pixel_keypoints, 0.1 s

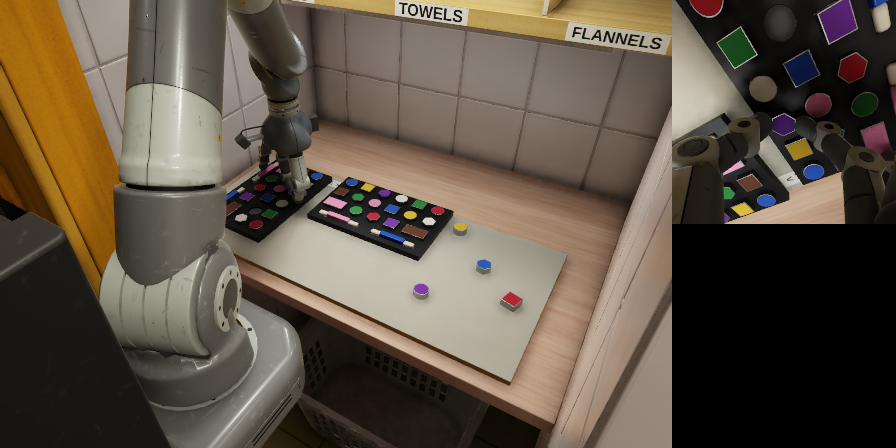R -90 -77 1061, 4 78 62, -41 -56 72, 20, tips 0 -23 176, 30 113 166, 0 20 178, -30 113 166. Camera 647, -4 -78 -63

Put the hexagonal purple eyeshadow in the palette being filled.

R451369500460450503454438498i500500500m500500500r500500500
